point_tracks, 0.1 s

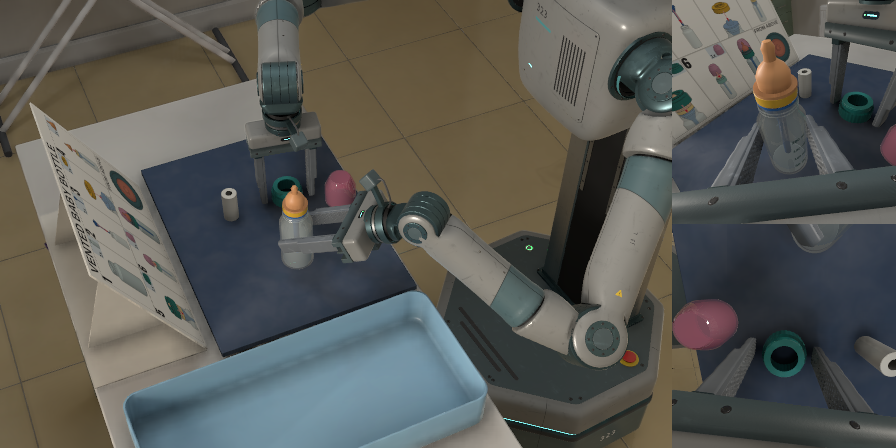R -92 -62 1927, 1 69 73, -97 18 -15, 78. L -72 15 1786, -82 9 56, 36 -68 64, 56. Base. Camera 1391, -1 -68 -73
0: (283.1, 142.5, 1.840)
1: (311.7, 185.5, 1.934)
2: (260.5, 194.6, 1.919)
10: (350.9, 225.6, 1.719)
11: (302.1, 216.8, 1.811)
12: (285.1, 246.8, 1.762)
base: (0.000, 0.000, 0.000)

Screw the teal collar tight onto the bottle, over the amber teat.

0: (283.0, 142.5, 1.840)
1: (303.9, 186.9, 1.932)
2: (268.4, 193.2, 1.922)
10: (350.8, 226.9, 1.721)
11: (301.1, 219.8, 1.810)
12: (286.1, 246.5, 1.767)
